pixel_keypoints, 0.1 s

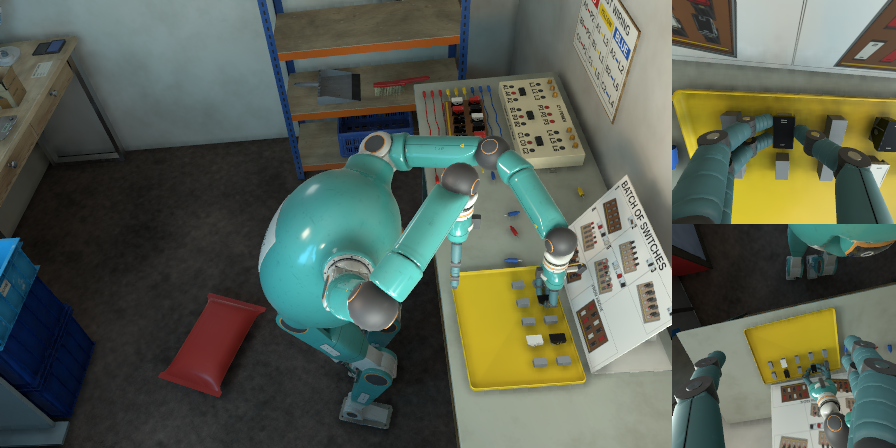R 271 71 1295, 12 66 74, 17 -75 64, 126, tips 0 -75 146, 12 74 147, -12 74 147. L 566 199 1546, 11 67 73, 1 74 -67, 21, tips 0 19 145, 12 -19 146, -12 -19 146. Base. Camera 2188, -12 -66 -74

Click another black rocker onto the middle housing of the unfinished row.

L715565495709611499706600492t500485494i500511496m500511496 B500500500
